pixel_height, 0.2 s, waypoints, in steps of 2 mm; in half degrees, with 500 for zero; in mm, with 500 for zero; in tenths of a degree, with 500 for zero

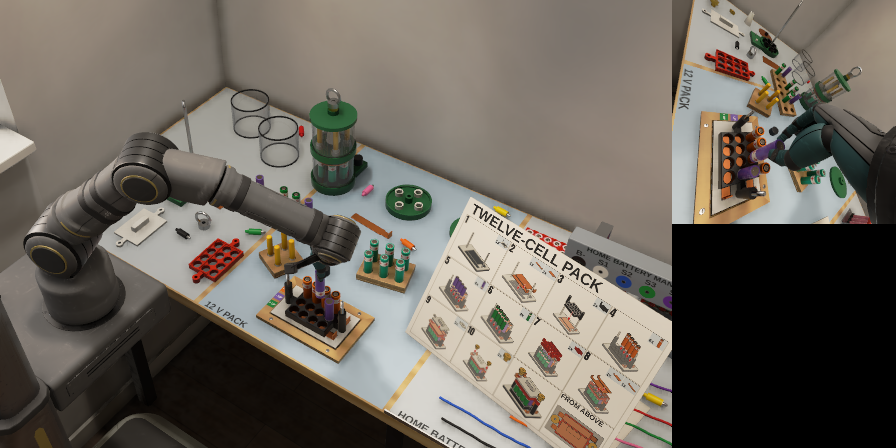R -27 1066 981, 0 100 0, -18 0 98, 6, tips 13 28 104, 13 54 105, 6 38 53. Base. Camera 2029, 0 69 72, 100 0 0

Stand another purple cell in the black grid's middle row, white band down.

R319286461503500501494t501508498i501492498m500500500
